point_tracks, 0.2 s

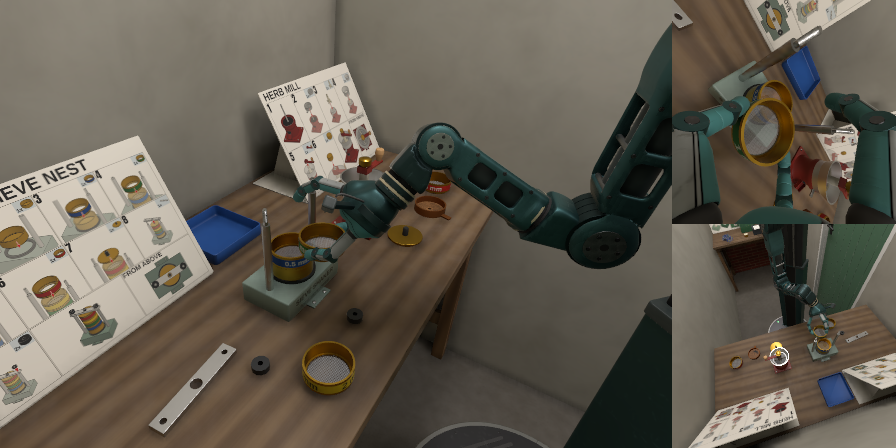R -29 5 734, -69 26 68, 20 -83 52, 96, tips 0 -54 152, 53 31 153, -46 27 153. Base. Camera 577, 3 -83 -55
0: (370.0, 206.3, 0.653)
1: (310.7, 255.0, 0.704)
2: (325.6, 199.5, 0.764)
3: (0.000, -0.054, 0.152)
4: (0.053, 0.031, 0.153)
5: (-0.046, 0.027, 0.153)
base: (0.000, 0.000, 0.000)

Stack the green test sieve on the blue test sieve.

0: (357.7, 202.7, 0.662)
1: (301.1, 247.3, 0.717)
2: (314.7, 199.8, 0.770)
3: (0.000, -0.037, 0.150)
4: (0.053, 0.030, 0.153)
5: (-0.028, 0.016, 0.151)
